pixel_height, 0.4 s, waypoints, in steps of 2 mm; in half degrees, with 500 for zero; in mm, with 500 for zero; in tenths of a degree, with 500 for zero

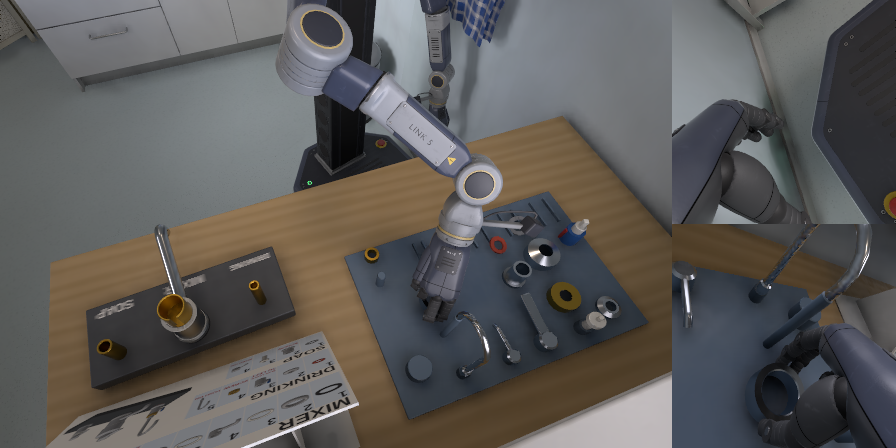R 182 673 237, 0 100 0, -35 0 -94, 52, tips 15 14 124, 24 81 125, 6 81 125, -9 40 61, -20 40 55. L 324 1070 1029, -28 87 40, -50 -49 72, 96, tips 15 12 123, 21 -106 124, 4 -106 125, -13 -107 122, -28 -104 102. Base. Camera 1505, 0 86 50, 100 0 0

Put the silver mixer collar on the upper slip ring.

R421286448500500500486t503532492i498482497m500483496r499500497l500500498 L423129218500500500500 B500500500
